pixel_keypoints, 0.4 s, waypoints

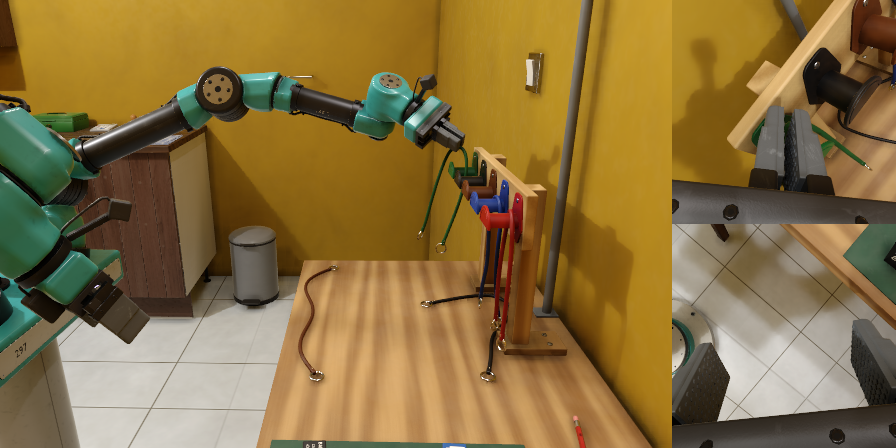R -278 116 653, 49 68 55, 72 5 -70, 94. L 250 -173 1084, 73 58 -36, -68 70 -24, 5. Camera 514, -1 -94 -33

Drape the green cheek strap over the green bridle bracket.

R201545500 L581343505623391506628382505
